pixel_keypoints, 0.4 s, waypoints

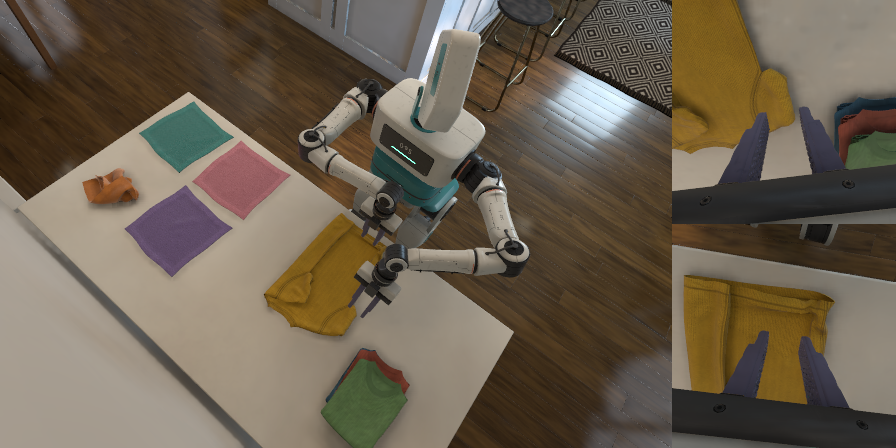R 118 46 1393, -15 50 85, 78 59 -21, 38. L 69 263 1270, -36 66 66, 77 61 -18, 38. Base. Camera 2128, 9 -47 -88

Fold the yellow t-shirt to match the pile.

R554497512538514512551529512 L529604500520646498506627498 B500500500
